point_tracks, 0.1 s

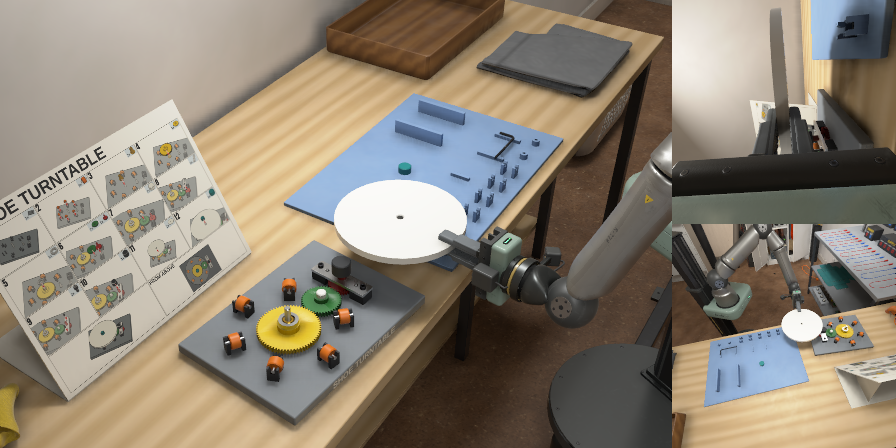R 179 30 1430, -75 -38 53, 2 80 60, 12. Base. Camera 1003, -1 -79 -61
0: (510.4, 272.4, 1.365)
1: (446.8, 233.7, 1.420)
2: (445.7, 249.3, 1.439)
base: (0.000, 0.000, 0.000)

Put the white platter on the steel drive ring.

0: (490.4, 285.8, 1.343)
1: (423.3, 250.8, 1.394)
2: (422.6, 260.6, 1.406)
